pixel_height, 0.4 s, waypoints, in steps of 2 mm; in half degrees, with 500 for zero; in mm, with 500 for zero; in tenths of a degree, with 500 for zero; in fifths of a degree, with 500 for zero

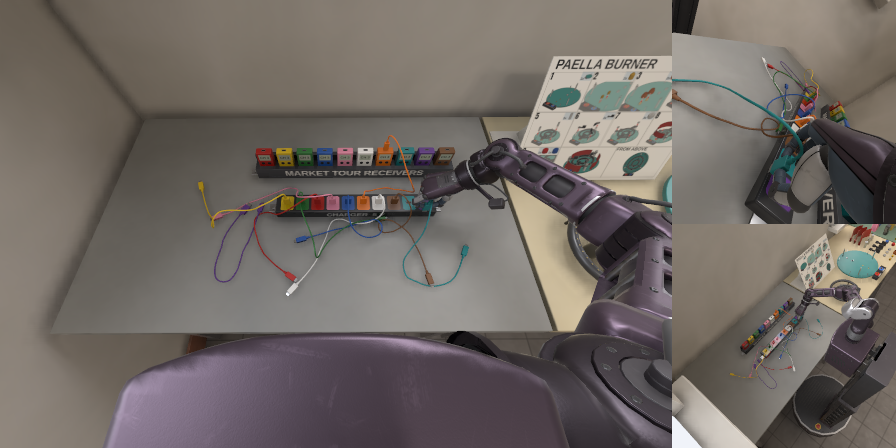R 224 581 346, -5 100 3, -100 -5 -1, 6, tips 14 26 91, 16 51 92, 6 37 53, -9 36 47, -18 35 43. Base. Head 0 63. Camera 1432, 0 89 45, 100 0 0

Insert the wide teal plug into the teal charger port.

R424206425500500500494t501510496i501491495m500500500r500500500l500500501 B500500500 E501500
